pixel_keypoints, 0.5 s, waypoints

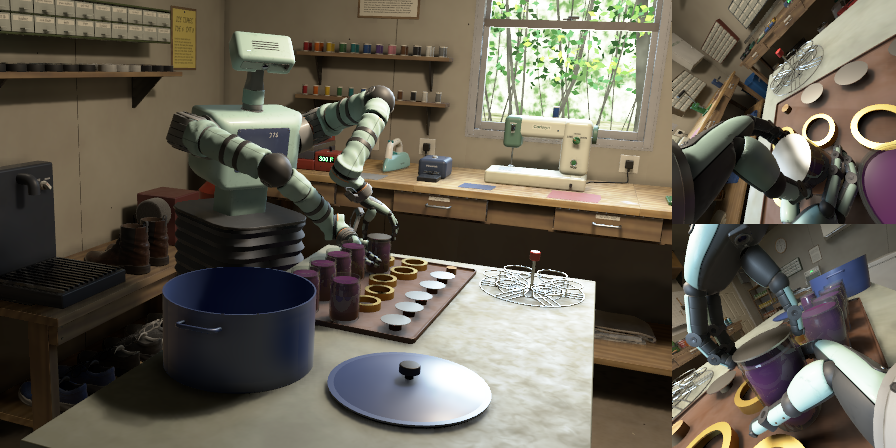R 124 94 1961, 88 44 -20, -31 20 -93, 81, tips 13 -8 104, 20 87 105, 6 87 105. L 116 34 1949, -5 97 23, -99 -1 -15, 63, tips 13 -3 104, 20 -78 105, 5 -77 105. Base. Camera 571, 5 -97 -23

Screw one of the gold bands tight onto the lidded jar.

R506521500548544497540556502t500507501i500493501m500494500 L546435497526500496560500498t500509500i500493500m500493500 B500500500
